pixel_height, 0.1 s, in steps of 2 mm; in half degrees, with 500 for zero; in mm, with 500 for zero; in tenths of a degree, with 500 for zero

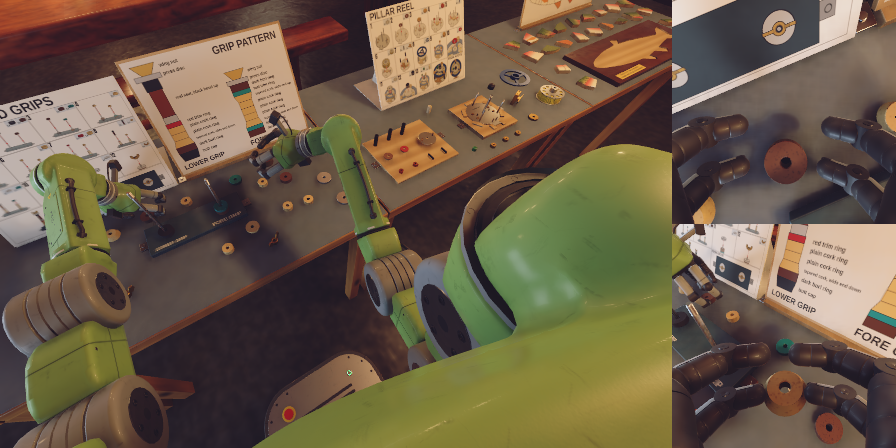R -194 512 530, -82 50 29, 34 0 94, 12, tips 18 -17 128, 18 11 127, -18 23 131, -18 -22 131. L -527 638 452, -5 93 37, 99 1 11, 53, tips 18 35 134, 18 -34 134, -18 -35 134, -18 35 134. Base. Camera 1458, 0 85 53, 100 0 0

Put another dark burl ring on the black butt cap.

R240159479500491500499t500500499i500500500m500490496r500508497 L145208410500500500501i500500500m500500500r500501500 B500500500
